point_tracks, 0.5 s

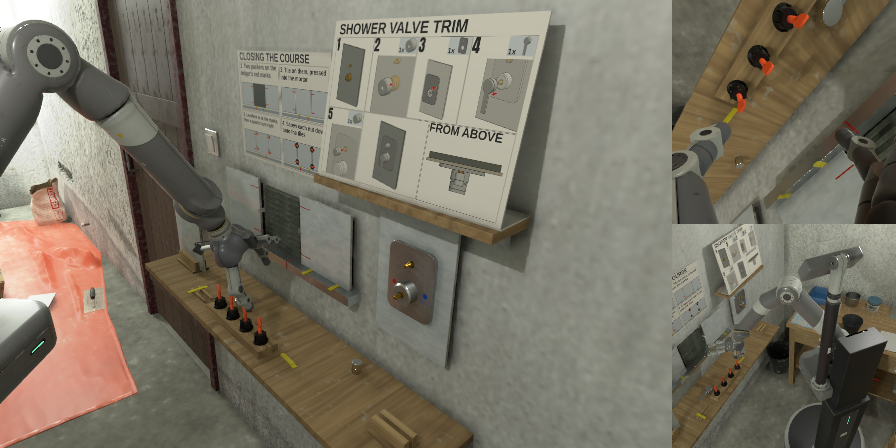R -204 144 1167, 36 71 61, 19 -69 70, 124, tips 0 -75 176, 30 125 157, 0 72 178, -30 125 157. Base. Camera 749, 0 -93 -37
0: (232.4, 247.4, 1.094)
1: (246.5, 302.0, 1.116)
2: (263.8, 258.2, 1.217)
3: (0.000, -0.075, 0.176)
4: (0.030, 0.125, 0.157)
5: (0.000, 0.072, 0.178)
6: (-0.030, 0.125, 0.157)
base: (0.000, 0.000, 0.000)

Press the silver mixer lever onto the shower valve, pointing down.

0: (216.0, 238.2, 1.219)
1: (240.1, 284.4, 1.230)
2: (229.3, 257.2, 1.346)
5: (0.000, 0.073, 0.178)
